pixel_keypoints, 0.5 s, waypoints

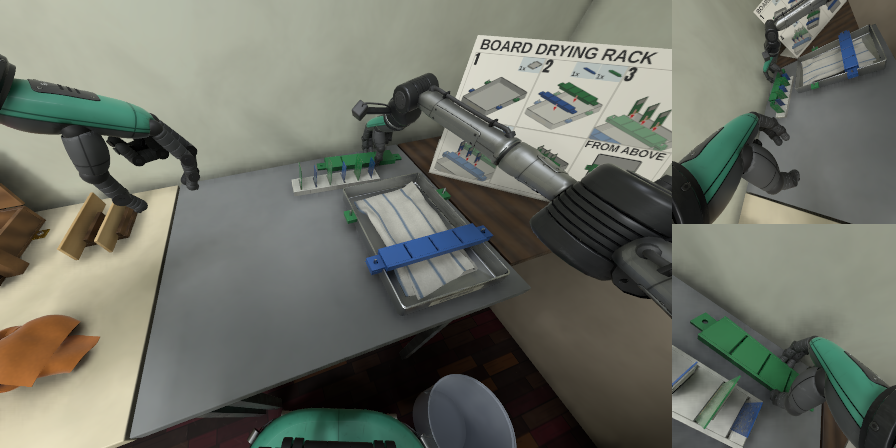R 103 -188 625, 0 65 76, -28 -73 62, 44, tips 15 22 124, 23 81 126, 6 80 125, -10 42 56, -22 42 52. L -227 -45 295, 1 66 75, -68 56 -48, 48, tips 15 -16 124, 24 -78 126, 7 -78 125, -10 -40 66, -21 -39 59. Base. Head 1 32. Camera 370, -1 -65 -76

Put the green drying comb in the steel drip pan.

R551264341546358370538345362t505541483i498477496m500477493r500500500l500500500 L251297499302467504351431496t500500500i500500500m500500500r500500500l500500500 B500500500
